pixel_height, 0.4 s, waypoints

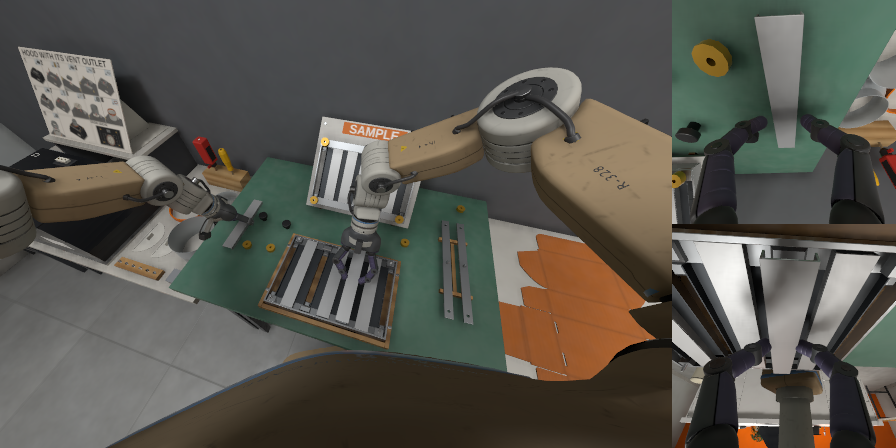R 46 549 229, -12 90 -42, 96 -1 -28, 27, tips 0 -22 146, 0 21 146. L -303 573 430, 12 91 39, -96 0 29, 39, tips 0 28 146, 0 -27 146. Base. Camera 604, 0 81 59, 100 0 0

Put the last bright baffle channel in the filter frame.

R352279041498500501485t500511496i500483494 L241221016500500500490t500495500i500507500 B500500500
